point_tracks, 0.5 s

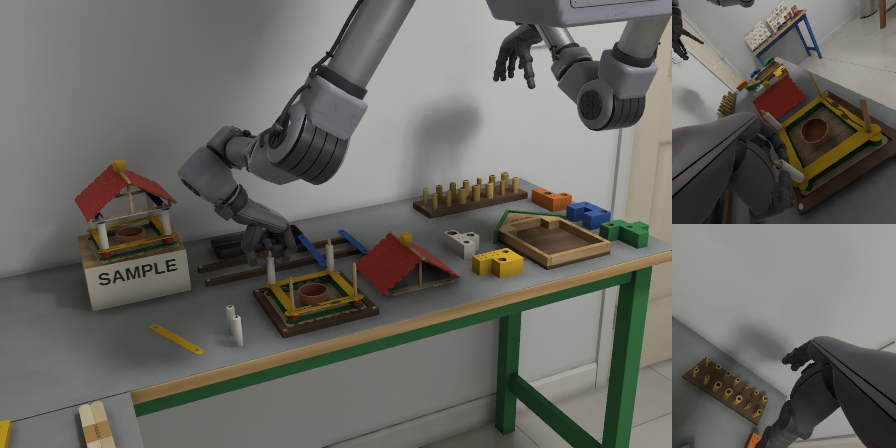R 408 -329 1607, 5 93 37, -39 -33 86, 96, tips 15 -12 123, 26 105 124, 5 106 125, -16 106 122, -40 102 103. L -121 78 1330, 5 93 37, -92 18 -35, 3, tips 15 -32 108, 22 -55 110, 5 -44 71, -11 -40 63, -27 -38 57. Base. Camera 628, -5 -93 -37
0: (516.7, 24.3, 1.562)
1: (530.1, 82.5, 1.556)
2: (499.3, 74.9, 1.657)
3: (0.015, -0.012, 0.123)
4: (0.026, 0.105, 0.124)
5: (0.005, 0.106, 0.125)
6: (-0.016, 0.106, 0.122)
7: (-0.040, 0.102, 0.103)
10: (265.8, 205.0, 1.285)
11: (265.2, 265.9, 1.326)
12: (276.8, 263.4, 1.334)
13: (0.015, -0.032, 0.108)
14: (0.022, -0.055, 0.110)
15: (0.005, -0.044, 0.071)
16: (-0.011, -0.040, 0.063)
17: (-0.027, -0.038, 0.057)
base: (0.000, 0.000, 0.000)

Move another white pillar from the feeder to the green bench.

10: (264.8, 194.6, 1.278)
11: (264.8, 255.9, 1.319)
12: (275.2, 253.8, 1.326)
13: (0.016, -0.035, 0.107)
14: (0.022, -0.053, 0.108)
15: (0.005, -0.044, 0.070)
16: (-0.011, -0.041, 0.062)
17: (-0.027, -0.038, 0.056)
